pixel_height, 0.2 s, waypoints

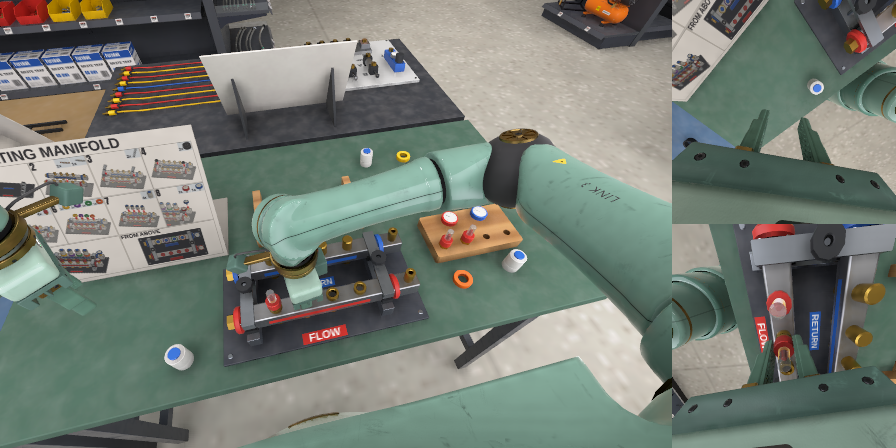R -61 520 237, 0 100 0, -36 0 93, 26. L -374 409 186, 0 100 0, 75 0 -66, 41. Base. Camera 630, 0 79 61, 100 0 0

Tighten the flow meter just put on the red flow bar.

R302293110500551500474 L075293221 B500500500
